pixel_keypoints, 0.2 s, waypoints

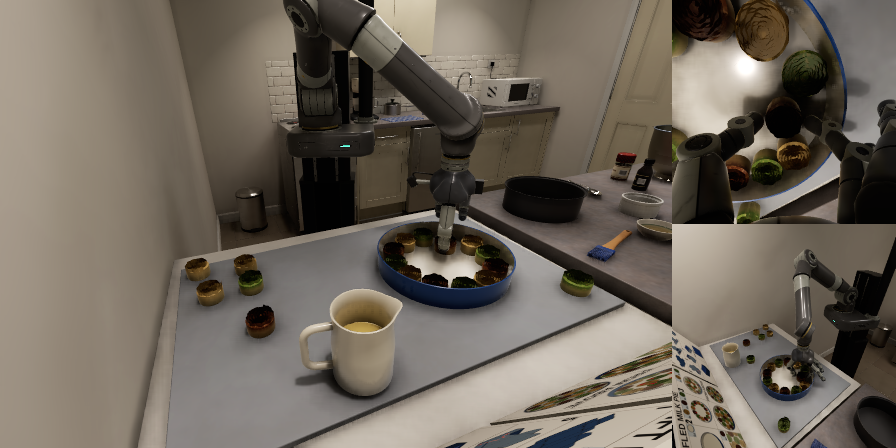R 274 29 788, 5 88 46, 39 -44 80, 50, tips 0 -38 176, 30 114 165, 0 36 178, -30 114 166. Base. Camera 435, -4 -90 -43

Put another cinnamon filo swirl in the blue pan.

R613450486606528496610502499t500497500i500500500m500503499r500501499 B500500500
